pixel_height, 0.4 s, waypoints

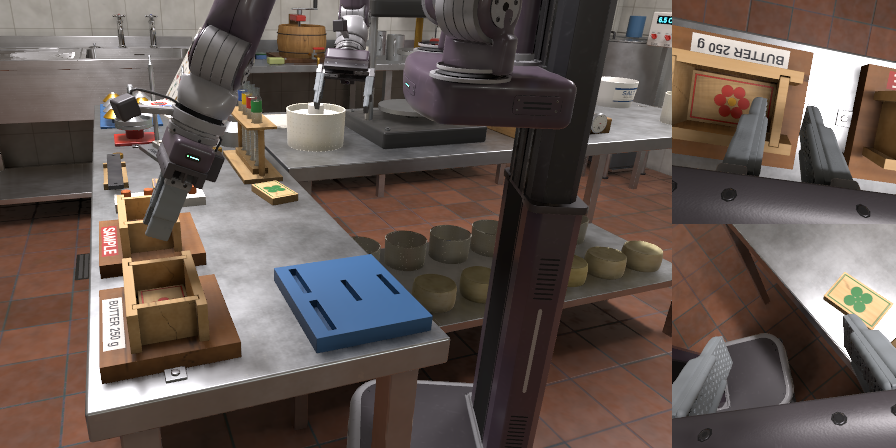R 19 227 1204, -11 73 -67, -99 -2 14, 94. L -221 289 673, -38 91 -15, -36 0 93, 30. Base. Camera 413, 1 39 92, 100 -3 0

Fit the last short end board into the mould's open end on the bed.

R341102185500500500500 L179175181500500500540 B500500500
